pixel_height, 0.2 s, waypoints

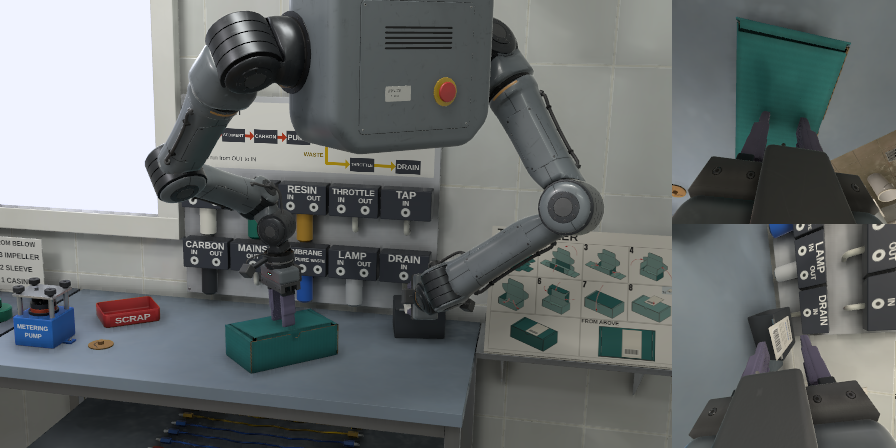R 182 600 1841, -12 35 93, 1 -94 35, 46. L -112 640 1821, 6 100 3, 52 0 -85, 40. Base. Camera 731, 0 23 97, 100 -1 0

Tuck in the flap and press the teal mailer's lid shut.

R424299131512515495500 L278314099500500500499 B500500500
